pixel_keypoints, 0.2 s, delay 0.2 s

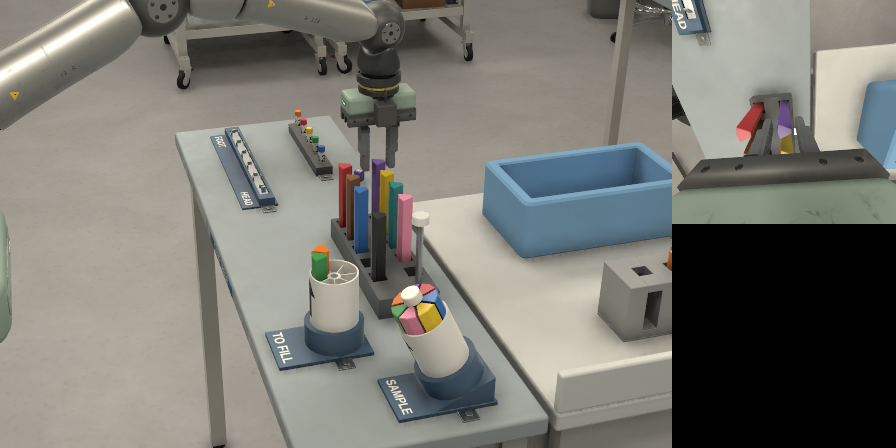R 67 -102 1715, 1 88 47, 96 -14 24, 32. Base. Camera 859, 0 -88 -47

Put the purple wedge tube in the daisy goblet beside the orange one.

R541302500530408502551405499
